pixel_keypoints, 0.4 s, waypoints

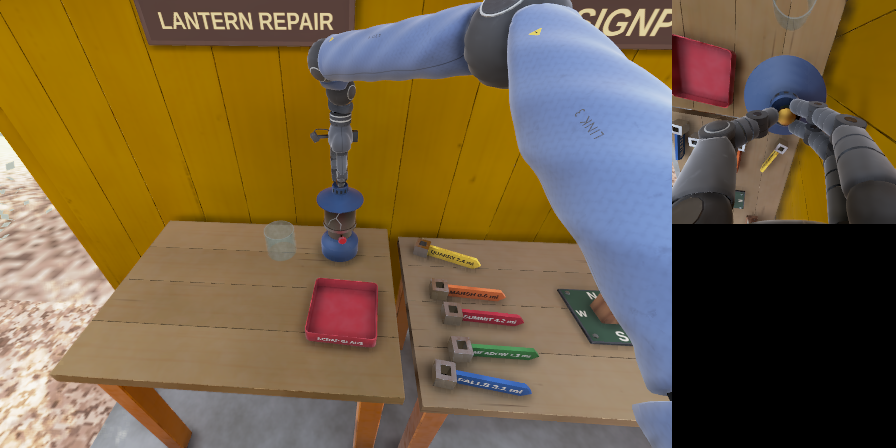R 13 -143 952, 1 77 63, -7 -63 77, 13, tips 0 -18 175, 15 17 177, -15 17 178. Camera 802, 0 -78 -63

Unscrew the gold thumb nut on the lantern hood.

R503378502506433510501430494t500519492i500486495m500485494
